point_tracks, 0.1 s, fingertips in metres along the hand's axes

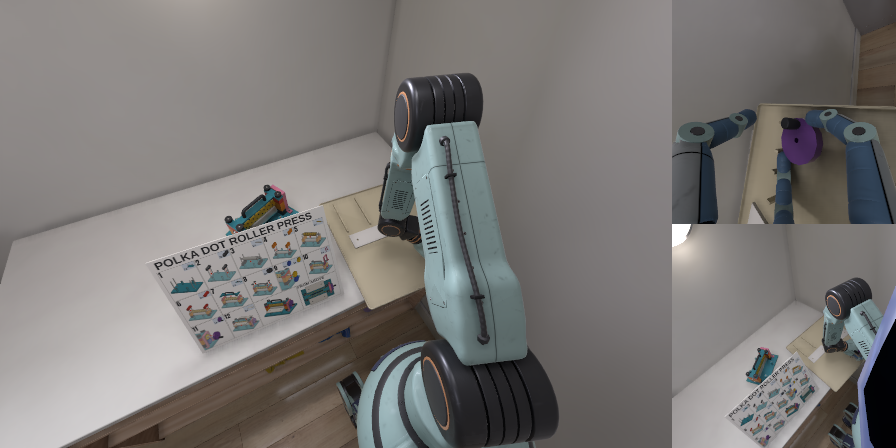R 357 99 788, 82 45 36, -55 40 74, 63, tips 0 -43 146, 33 17 147, -33 19 147. Base. Head -26 54. Camera 732, 0 -58 -81
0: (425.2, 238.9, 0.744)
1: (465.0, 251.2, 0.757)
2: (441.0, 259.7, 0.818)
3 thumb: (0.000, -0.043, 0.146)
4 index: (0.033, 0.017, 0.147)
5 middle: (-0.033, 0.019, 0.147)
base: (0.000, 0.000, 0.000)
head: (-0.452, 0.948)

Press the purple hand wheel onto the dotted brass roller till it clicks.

0: (425.3, 239.0, 0.745)
1: (462.9, 252.2, 0.763)
2: (443.1, 259.1, 0.813)
4 index: (0.030, 0.018, 0.147)
5 middle: (-0.028, 0.016, 0.147)
